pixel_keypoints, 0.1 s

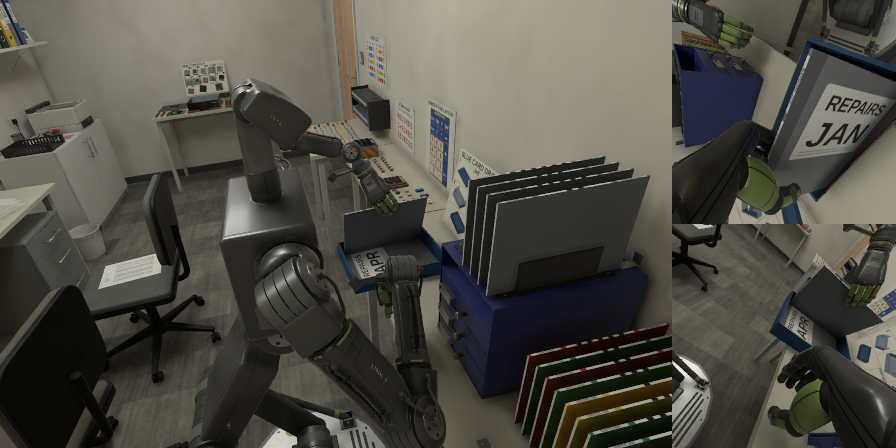R 131 218 1031, 10 85 51, -15 -50 85, 32, tips 15 23 124, 21 70 126, 4 71 125, -13 71 122, -27 73 109. L 167 -56 1337, 55 46 70, -20 -74 65, 35, tips 15 -22 124, 21 -72 125, 4 -71 125, -12 -70 121, -27 -73 109. Base. Camera 834, -10 -86 -50

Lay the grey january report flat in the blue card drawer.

R547568500551630504546613497m500500500l500500500 L529448499544465501550486495t500500500i500500500m500499501r500498500l500498500 B500500500
